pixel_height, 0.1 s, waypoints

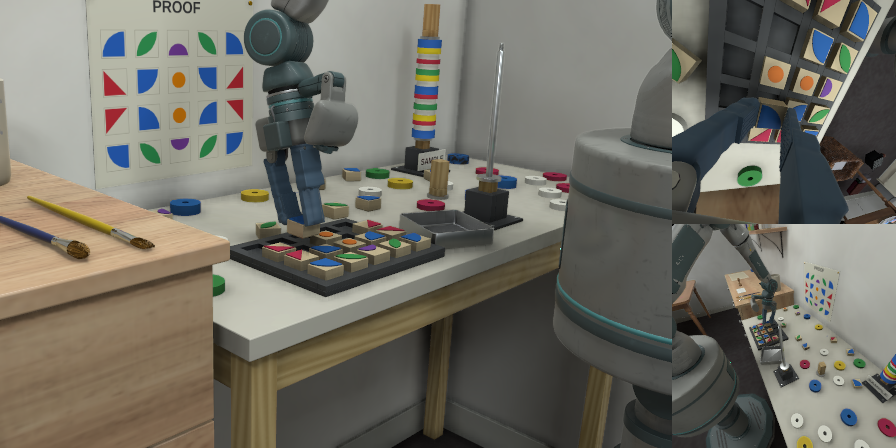R -25 281 1010, 21 96 -20, 69 -29 -66, 32. Base. Camera 348, 1 28 96, 100 -4 0

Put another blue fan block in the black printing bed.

R309226052500499500468 B500499500
